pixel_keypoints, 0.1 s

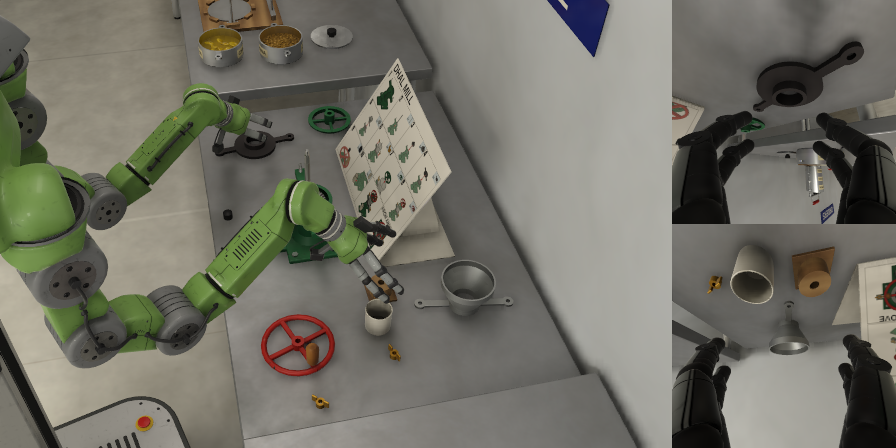R 103 80 1528, 70 48 53, -5 -71 70, 126, tips 19 -74 147, 18 74 147, -18 74 146, -18 -74 146. L -218 -247 1928, 31 6 95, -89 -33 32, 71, tips 19 43 146, 18 -44 147, -18 -44 147, -18 44 146. Base. Camera 1290, 1 -70 -71

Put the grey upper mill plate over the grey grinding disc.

R509516500t500500500i500500500m500500500r500500500 L392338505396342505430358505t500499500i500500500m500500500r500500500 B500500500
